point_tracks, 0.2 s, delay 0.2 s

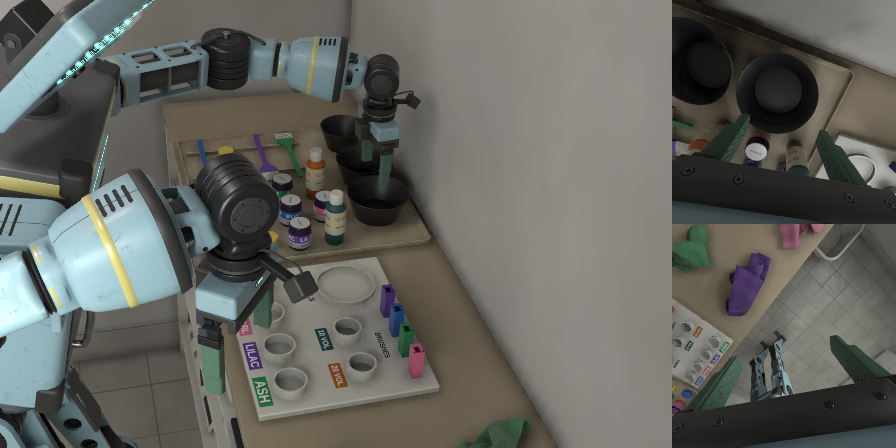R -110 142 1091, -4 81 58, -37 53 -77, 110. L 82 -120 1999, -4 81 58, 35 55 -76, 83. Base. Camera 1194, 4 -81 -58
0: (237.4, 264.6, 1.022)
1: (263.2, 313.5, 1.141)
2: (212.5, 384.9, 1.041)
10: (378.2, 115.0, 1.930)
11: (384.0, 178.3, 1.960)
12: (365.2, 153.2, 2.038)
base: (0.000, 0.000, 0.000)

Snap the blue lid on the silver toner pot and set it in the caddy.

0: (237.4, 264.8, 1.022)
1: (263.2, 313.7, 1.141)
2: (212.5, 385.1, 1.041)
10: (353.9, 103.8, 1.890)
11: (357.4, 166.5, 1.926)
12: (344.3, 145.4, 1.992)
